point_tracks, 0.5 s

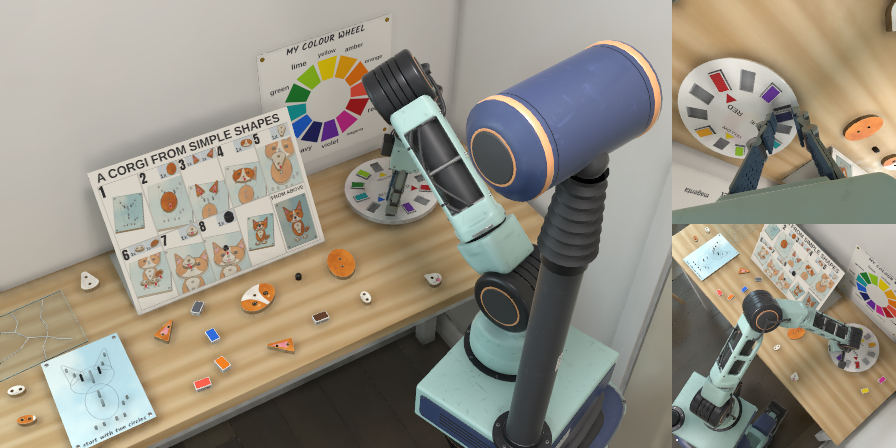R 124 -53 1853, -15 70 70, -9 70 -71, 29. Base. Camera 1314, -2 -71 -70
0: (403.2, 156.9, 1.769)
1: (392.3, 190.8, 1.870)
2: (391.4, 206.1, 1.835)
base: (0.000, 0.000, 0.000)

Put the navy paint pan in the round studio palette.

0: (403.2, 160.7, 1.777)
1: (392.2, 195.1, 1.877)
2: (391.4, 208.6, 1.846)
